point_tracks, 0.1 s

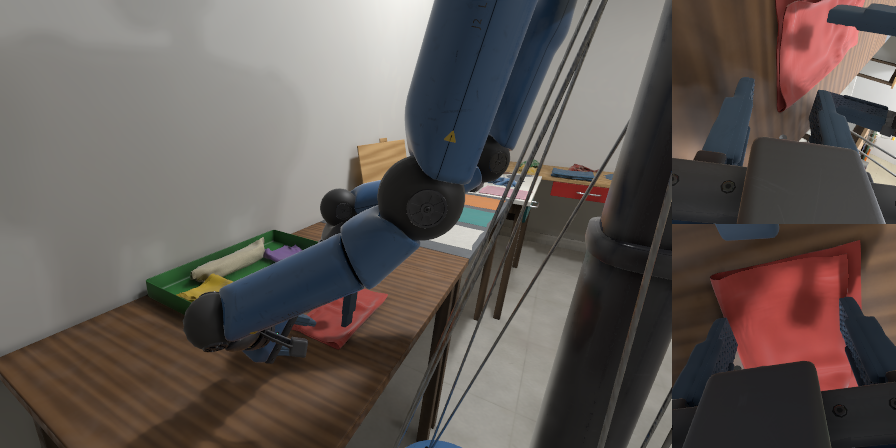R -17 185 738, -11 97 22, -84 -20 50, 83. L -67 208 664, 45 34 83, 47 -88 10, 46. Base. Camera 456, 4 -95 -32
0: (332.9, 256.6, 0.712)
1: (348.0, 319.2, 0.712)
2: (307.4, 303.0, 0.764)
10: (259.4, 327.2, 0.565)
11: (307.7, 317.3, 0.667)
12: (290.9, 349.0, 0.661)
base: (0.000, 0.000, 0.000)

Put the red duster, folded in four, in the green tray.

0: (331.2, 259.9, 0.710)
1: (345.9, 322.9, 0.709)
2: (305.2, 306.4, 0.760)
10: (258.8, 334.6, 0.564)
11: (305.6, 319.4, 0.668)
12: (293.3, 350.1, 0.663)
